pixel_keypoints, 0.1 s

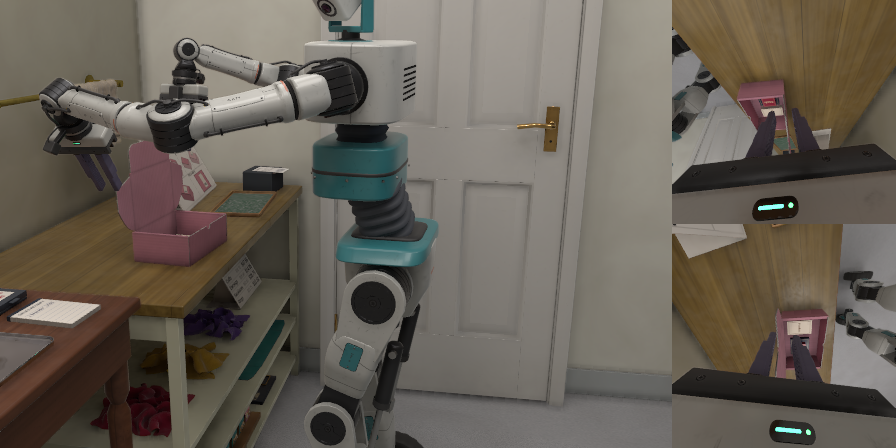R -424 -213 1996, -7 99 9, 89 10 -44, 30. L -526 -92 1686, 16 65 74, -97 -2 22, 31. Base. Camera 577, 1 -96 -26

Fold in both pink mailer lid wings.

R343317508334382506351383510 L251386503263441504283442503 B500500500
